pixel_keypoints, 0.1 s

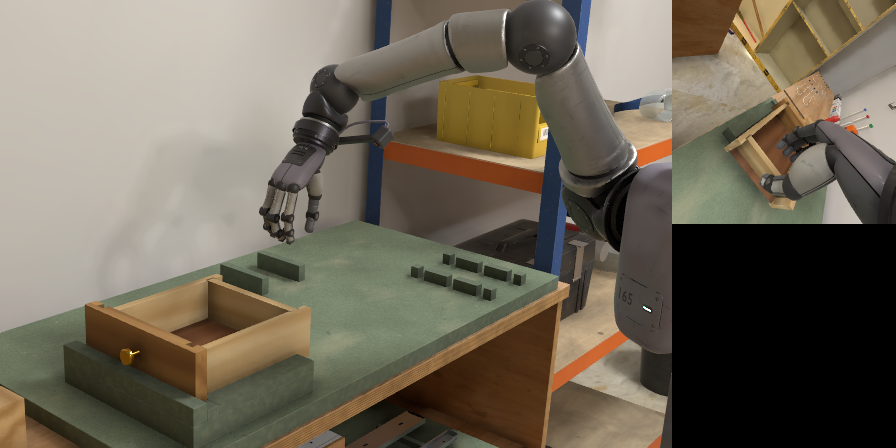R -51 8 1307, -3 95 32, -57 25 -78, 37, tips 12 15 104, 18 64 106, 3 64 105, -10 64 102. Base. Camera 612, 4 -95 -30

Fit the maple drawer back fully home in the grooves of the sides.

done
